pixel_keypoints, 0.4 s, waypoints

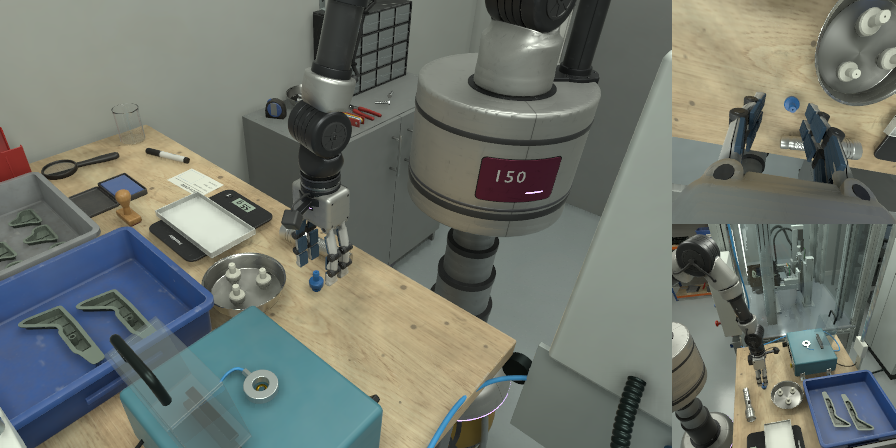R -25 66 877, 0 81 59, -72 -41 56, 60. Camera 1545, 0 -81 -59

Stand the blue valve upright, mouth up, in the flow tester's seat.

R478481523492576525467550517
